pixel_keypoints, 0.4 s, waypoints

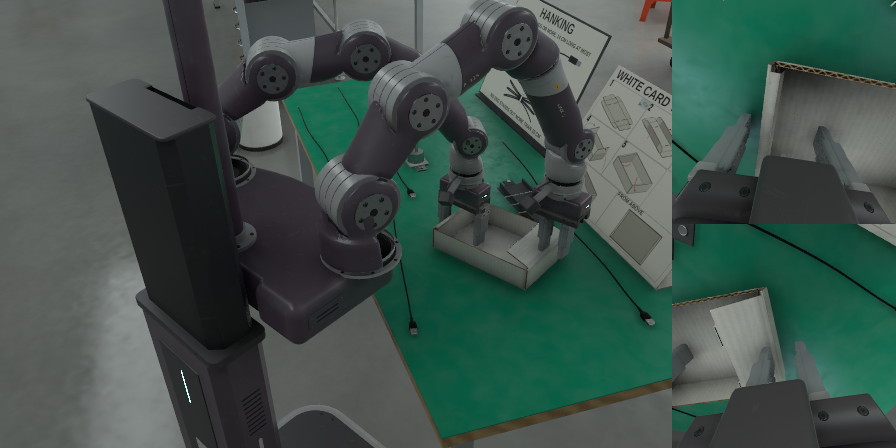R 412 43 1249, 7 82 56, 72 35 -60, 28. L 267 13 1404, 5 81 59, 71 39 -59, 78. Base. Camera 838, -7 -82 -56

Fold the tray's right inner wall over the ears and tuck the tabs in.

R722461506705534504725546507 L628444503643529503603498505 B500500500
